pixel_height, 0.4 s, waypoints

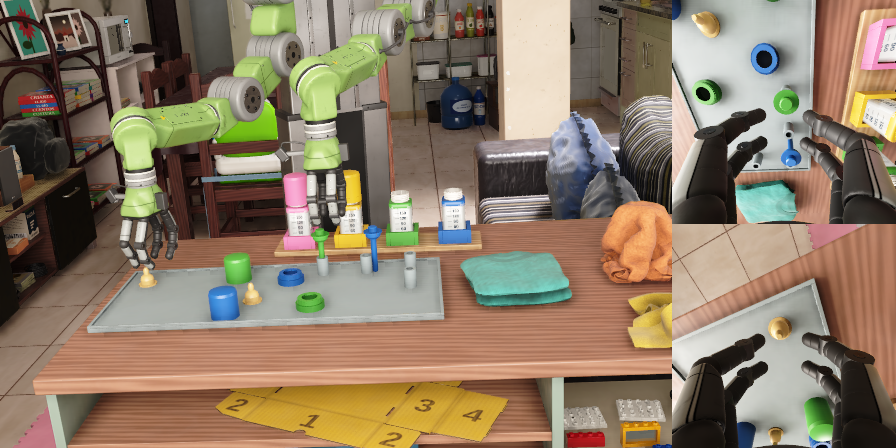R -407 529 1561, -1 100 0, 44 1 90, 40, tips 18 -28 146, 18 28 147, -18 29 146, -18 -28 146. L -50 462 1539, 2 100 -2, 18 2 98, 40, tips 18 28 147, 18 -28 147, -18 -28 147, -18 28 147. Base. Camera 594, -2 30 95, 100 8 0

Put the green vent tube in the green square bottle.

R151259061500498499501t500500500i500500500m500500500r500499500 L329213130501497500501t500500500i500500500m500500500r500500500 B504500497
